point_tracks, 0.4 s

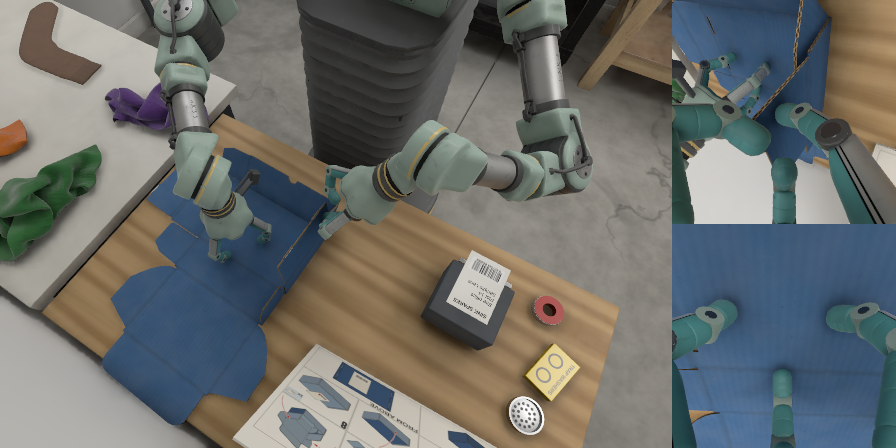R -200 29 780, 1 42 91, 49 79 -37, 73, tips 0 -48 146, 37 23 145, -37 20 146. L -13 -14 662, -58 30 76, 81 31 50, 10, tips 0 1 147, 17 -10 108, -17 -9 109. Base. Camera 731, -1 -43 -90
0: (223.0, 210.9, 0.671)
1: (230.3, 219.4, 0.797)
2: (248.1, 255.2, 0.763)
3: (0.000, -0.048, 0.146)
4: (0.037, 0.023, 0.145)
5: (-0.037, 0.020, 0.146)
10: (372.5, 190.1, 0.572)
11: (334.6, 217.6, 0.670)
12: (320.7, 212.1, 0.655)
13: (0.000, 0.001, 0.147)
14: (0.017, -0.010, 0.108)
15: (-0.017, -0.009, 0.109)
base: (0.000, 0.000, 0.000)

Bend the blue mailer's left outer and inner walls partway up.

0: (226.9, 215.1, 0.694)
1: (235.0, 225.7, 0.817)
2: (249.7, 254.9, 0.788)
3: (0.000, -0.040, 0.147)
4: (0.036, 0.020, 0.147)
5: (-0.035, 0.020, 0.147)
10: (367.2, 187.9, 0.575)
11: (329.2, 215.2, 0.672)
12: (315.3, 209.5, 0.657)
13: (0.000, -0.001, 0.146)
